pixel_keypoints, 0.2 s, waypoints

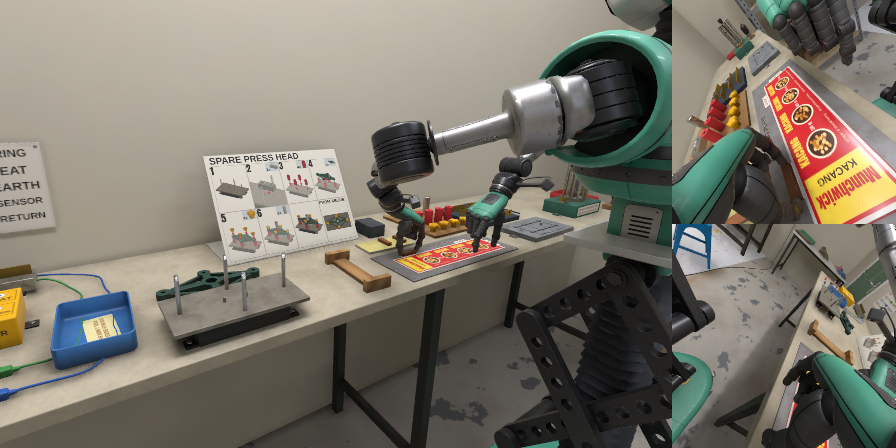R 390 55 1031, -3 95 31, -83 15 -54, 40, tips 15 9 125, 15 84 126, 6 43 74, -10 41 66, -22 39 60. L 207 70 1113, -3 95 31, -82 15 -55, 29, tips 15 -16 124, 15 -76 125, 7 -45 63, -10 -42 56, -22 -42 51. Base. Camera 424, 3 -95 -31

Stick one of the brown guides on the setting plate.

R654464500653527498641533502t500501500i500500500m500500499r500500499l500500499 L576477501567539504576535497t501488498i501512498m500500501r500500500l500500500 B500500500
